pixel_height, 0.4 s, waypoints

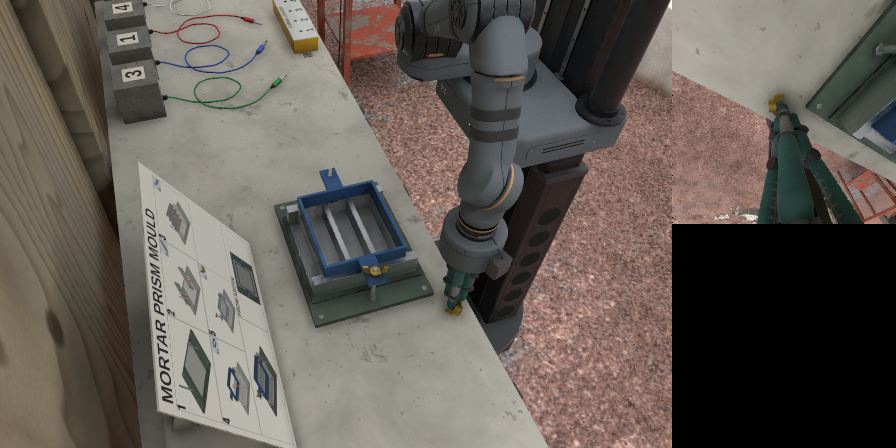R 228 876 569, 0 100 0, -100 0 -9, 12. Base. Camera 894, 1 77 64, 100 -1 0

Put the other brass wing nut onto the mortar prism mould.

R454293021500500500488 B500500500
